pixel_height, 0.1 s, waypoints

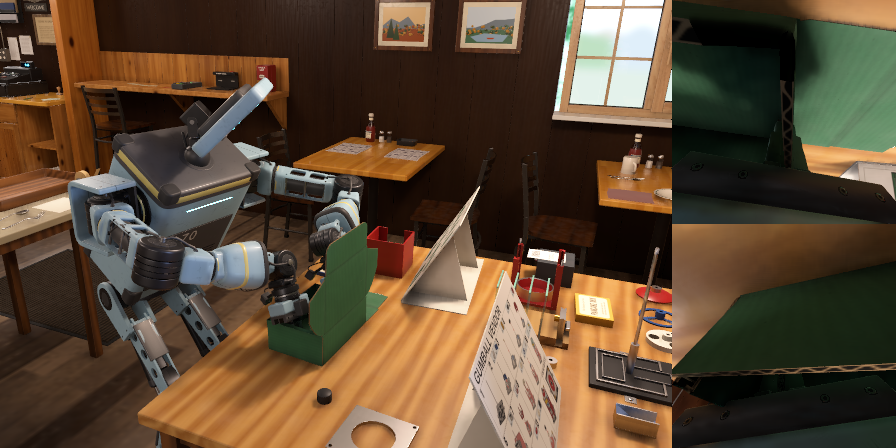R -78 740 1153, 27 90 -35, 50 17 85, 4. L 54 741 1332, 36 90 -25, 57 0 82, 3. Base. Camera 759, 0 34 94, 100 -1 0

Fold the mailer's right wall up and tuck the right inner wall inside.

R300352005498502497503 L351314009501500500501 B500500500
